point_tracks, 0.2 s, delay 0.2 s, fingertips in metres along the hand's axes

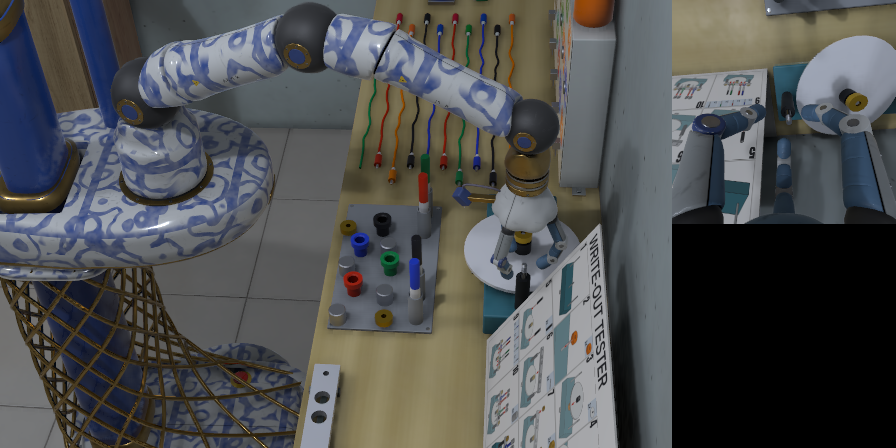R 276 52 1600, 6 72 69, 66 -54 51, 47, tips 0 -32 146, 27 16 146, -27 16 146. Base. Camera 1302, -7 -73 -68
0: (524.3, 198.2, 1.518)
1: (506.5, 270.1, 1.583)
2: (532.1, 245.1, 1.617)
3 thumb: (0.000, -0.032, 0.146)
4 index: (0.027, 0.016, 0.146)
5 middle: (-0.027, 0.016, 0.146)
base: (0.000, 0.000, 0.000)

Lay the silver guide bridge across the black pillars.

0: (477.2, 229.2, 1.491)
1: (450.3, 303.0, 1.554)
2: (498.9, 273.8, 1.591)
3 thumb: (0.000, -0.045, 0.146)
4 index: (0.039, 0.023, 0.146)
5 middle: (-0.039, 0.023, 0.146)
